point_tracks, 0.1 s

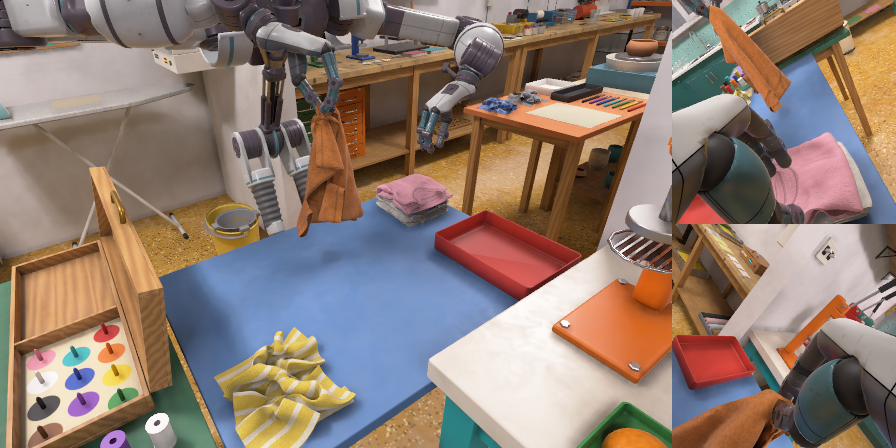R -27 -237 821, 25 92 31, 90 -9 -43, 0, tips 22 51 151, 25 73 155, 5 68 153. L 271 -225 1148, -7 89 46, 72 -27 64, 44, tips 21 -26 153, 30 -90 155, 6 -91 155. Base. Camera 585, -5 -86 -51
0: (305.0, 39.7, 0.783)
1: (316.8, 104.6, 0.825)
2: (325.7, 102.4, 0.817)
3: (0.022, 0.051, 0.151)
4: (0.025, 0.073, 0.155)
5: (0.005, 0.068, 0.153)
10: (440.7, 97.6, 1.094)
11: (439.0, 140.3, 1.169)
12: (425.7, 143.5, 1.128)
13: (0.021, -0.026, 0.153)
14: (0.030, -0.090, 0.155)
15: (0.006, -0.091, 0.155)
base: (0.000, 0.000, 0.000)

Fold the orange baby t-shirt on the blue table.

0: (303.5, 29.5, 0.776)
1: (317.3, 95.1, 0.816)
2: (326.3, 92.4, 0.808)
3: (0.026, 0.080, 0.137)
4: (0.029, 0.048, 0.145)
5: (0.007, 0.059, 0.149)
10: (440.7, 97.4, 1.093)
11: (439.0, 140.1, 1.168)
12: (425.7, 143.4, 1.127)
13: (0.021, -0.025, 0.153)
